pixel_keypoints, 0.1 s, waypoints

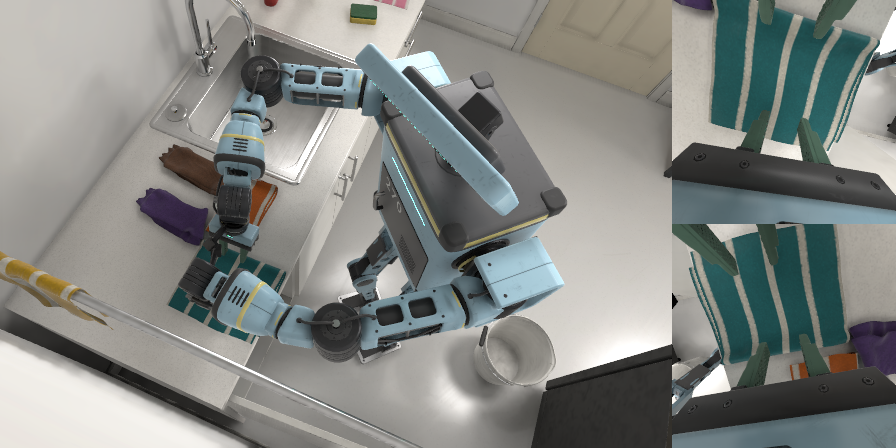R -264 77 1258, -17 61 77, -93 -36 7, 43. L -291 180 1213, -4 31 95, 93 36 -8, 41. Base. Camera 2173, 7 -43 -90

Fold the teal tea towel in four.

R401515518412561517390547518 L368602517390622515368608516 B500500500
